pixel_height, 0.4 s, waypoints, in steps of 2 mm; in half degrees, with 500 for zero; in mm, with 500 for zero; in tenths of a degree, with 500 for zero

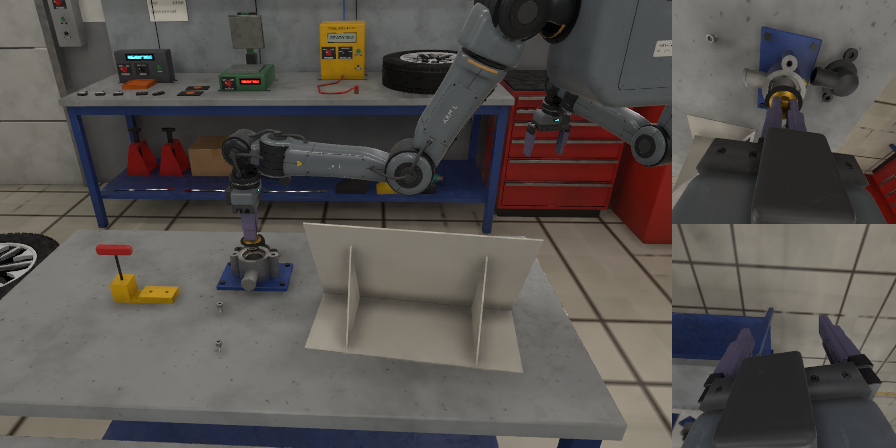R 625 533 1474, -3 100 9, 99 1 17, 94. L -210 566 1040, 0 100 0, 7 0 100, 11. Base. Camera 1554, -1 47 89, 100 2 0

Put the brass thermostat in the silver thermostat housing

R542149511 L251237487500500500489 B500500500
